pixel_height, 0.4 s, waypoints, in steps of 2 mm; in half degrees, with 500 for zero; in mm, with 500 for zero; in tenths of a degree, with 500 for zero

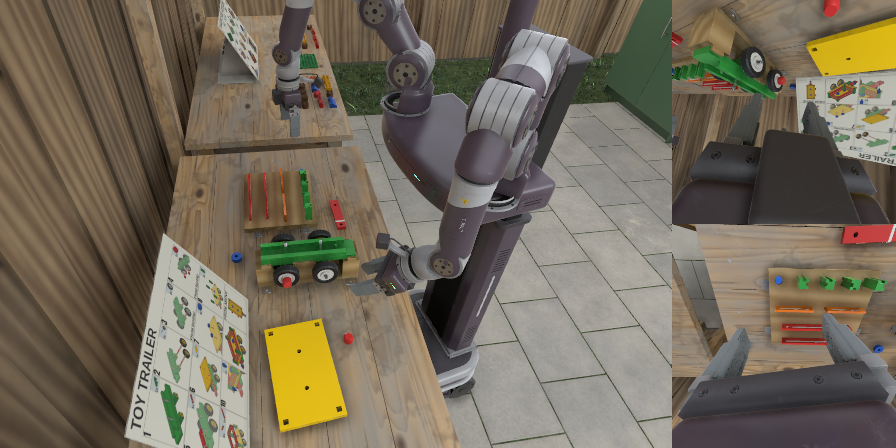R -121 709 1185, 0 100 0, 35 0 -94, 94. L 80 750 616, -65 69 31, -42 1 -91, 56. Base. Camera 1693, 2 69 72, 100 -3 0

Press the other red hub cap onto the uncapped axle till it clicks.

R289123492499500500500 L362277472500500500500 B491537535
